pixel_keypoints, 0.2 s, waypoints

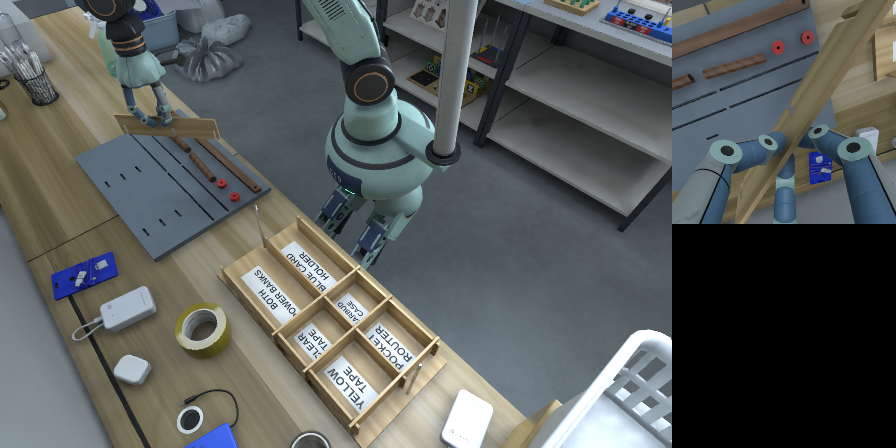R -403 -241 917, 8 74 67, -11 68 -73, 10, tips 0 -6 146, 14 10 146, -14 9 147. Base. Camera 810, 0 -63 -78

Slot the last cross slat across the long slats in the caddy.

R313273462336350461333357468t500515491i496488495m503488496
